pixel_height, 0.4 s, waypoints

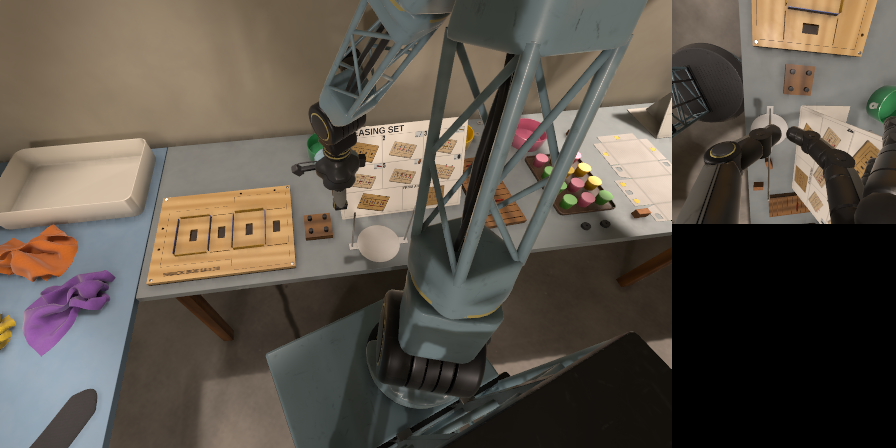R 2 671 537, 0 99 11, -15 -11 98, 6, tips 0 -16 176, 30 125 157, 0 13 178, -30 124 158. Base. Head -25 56. Camera 923, 0 83 56, 100 0 0

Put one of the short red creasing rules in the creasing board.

R394191287498499499500t500500500i500500500m500500500r500501500 B500500500
